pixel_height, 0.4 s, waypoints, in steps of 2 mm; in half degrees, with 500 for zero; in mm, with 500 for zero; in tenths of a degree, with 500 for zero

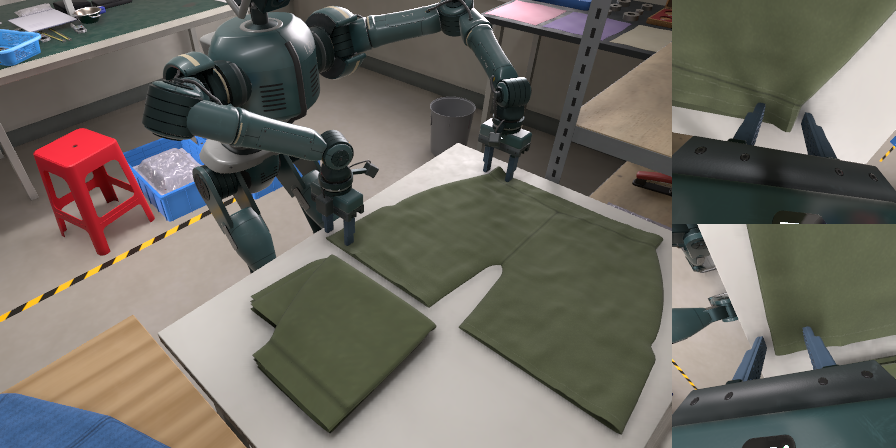R -24 711 838, 0 100 0, 69 0 -72, 52. L 372 710 1053, 0 100 0, -69 0 73, 52. Base. Camera 1525, -3 63 77, 100 4 0

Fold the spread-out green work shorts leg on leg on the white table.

R338233406501500501496 L497172406500500501496
